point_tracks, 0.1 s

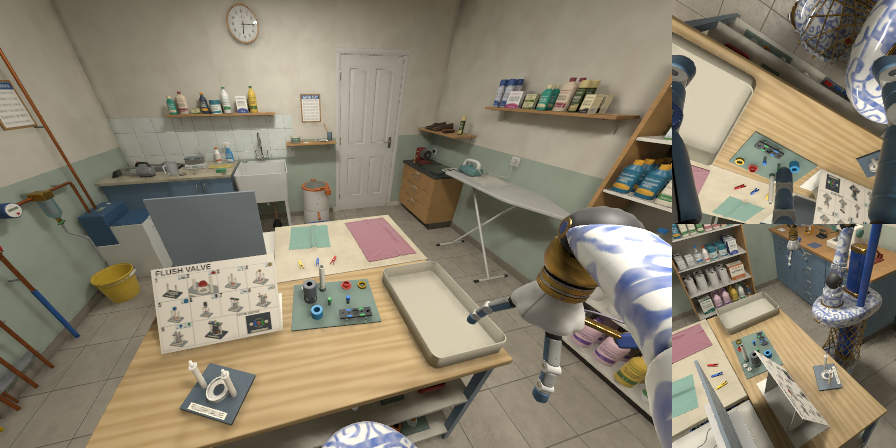R 348 230 424, 0 86 51, -97 13 -22, 142, tips 0 -82 147, 71 41 147, -71 41 147. Base. Camera 1624, 0 -86 -51
0: (549.2, 300.9, 0.364)
1: (550.7, 334.2, 0.442)
2: (483.3, 355.4, 0.407)
3: (0.000, -0.082, 0.147)
4: (0.071, 0.041, 0.147)
5: (-0.071, 0.041, 0.147)
base: (0.000, 0.000, 0.000)

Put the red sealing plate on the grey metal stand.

0: (549.3, 301.1, 0.363)
1: (550.9, 334.3, 0.442)
2: (483.2, 355.6, 0.406)
base: (0.009, -0.025, -0.017)
